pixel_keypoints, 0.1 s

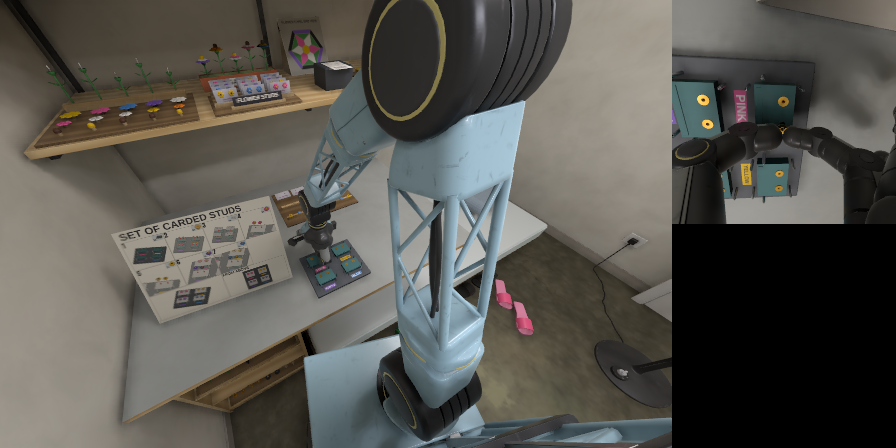R -64 110 832, -4 64 77, -47 -69 55, 0, tips 0 -14 158, 30 116 164, 0 9 160, -30 114 166. Base. Camera 1496, 0 -69 -72

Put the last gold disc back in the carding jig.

R482515505484549501481539508t500501500i500500500m500499499r500505495 B500500500
